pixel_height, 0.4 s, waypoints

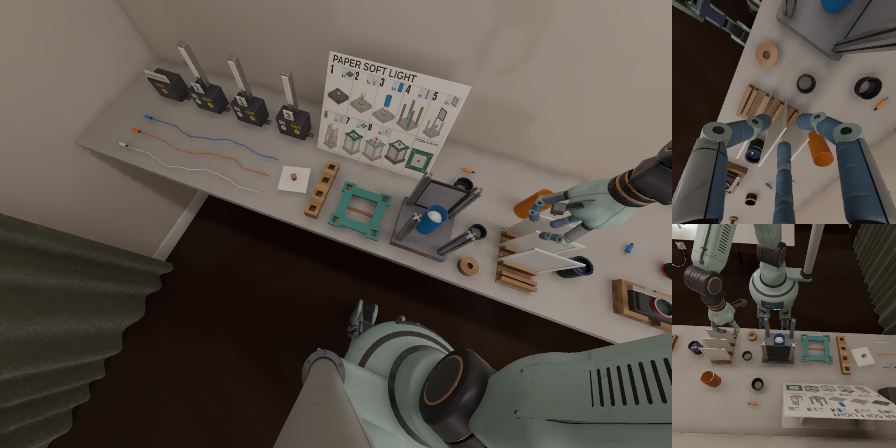R 484 480 184, -1 100 -1, 36 1 93, 34, tips 0 -25 147, 22 13 147, -22 13 146. Base. Camera 702, 0 93 36, 100 0 0

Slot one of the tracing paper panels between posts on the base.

R579248203501501499501t500500500i500500500m500500500 B500500500
